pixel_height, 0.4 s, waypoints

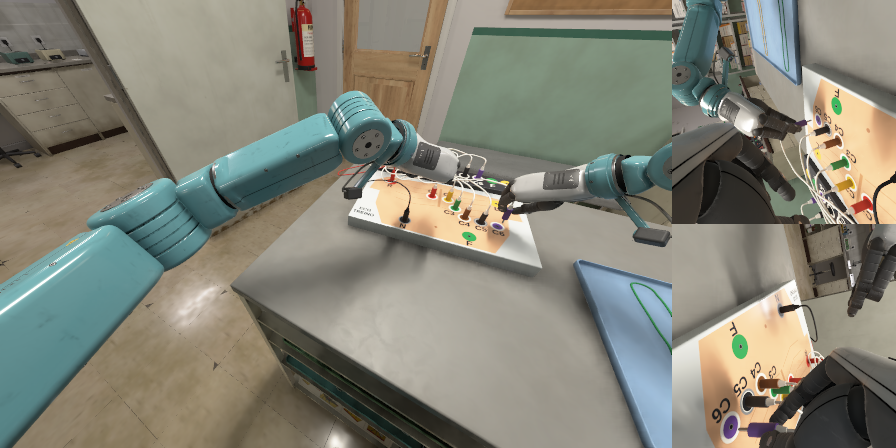R 370 299 368, 21 85 49, -92 0 39, 0, tips 16 37 124, 17 58 126, 6 45 63. L 184 228 395, 32 56 77, -92 0 38, 8, tips 15 -31 124, 16 -64 126, 6 -44 74. Base. Head 0 43. Camera 391, 0 68 73, 100 0 0

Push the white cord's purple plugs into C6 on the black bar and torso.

R508211083500500500500t502515495i502486495m500500500 L427171162500500500499t500500500i500500500m500500500 B500500500 E501500
